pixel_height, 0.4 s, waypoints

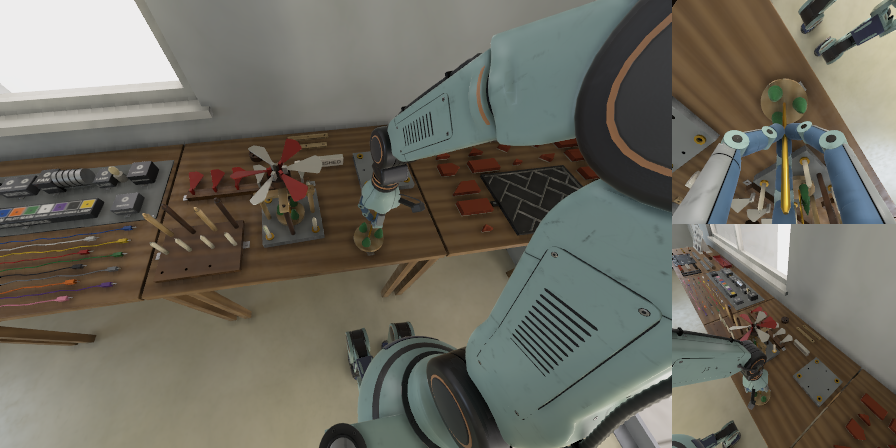R 107 530 333, 0 100 0, -85 0 -52, 2, tips 0 -8 146, 8 5 145, -8 5 146. Base. Camera 673, 0 86 51, 100 0 0

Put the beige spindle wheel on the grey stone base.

R374217147500500500498t500504498i496497497m505497497 B500500500
